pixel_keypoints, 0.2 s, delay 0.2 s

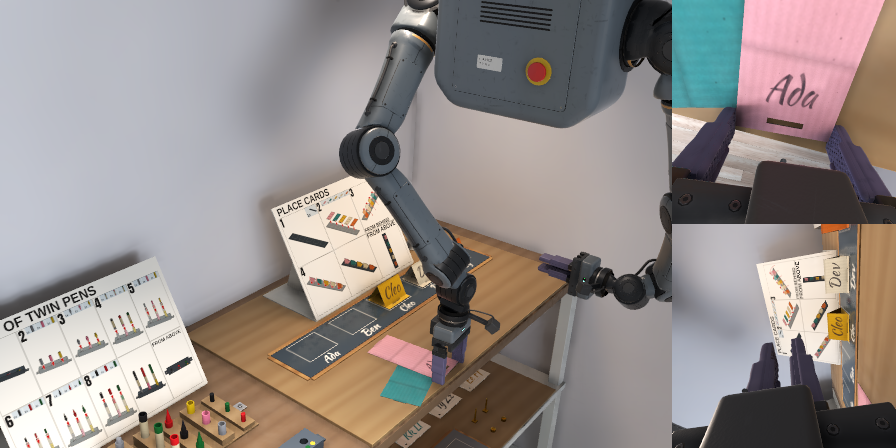R 504 94 1771, -76 -28 59, -1 91 42, 16. L 252 321 1651, -2 91 41, 56 -33 76, 90. Base. Camera 1004, 1 -91 -42

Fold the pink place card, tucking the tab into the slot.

R755581500 L617612490623666488602697492 B500500500
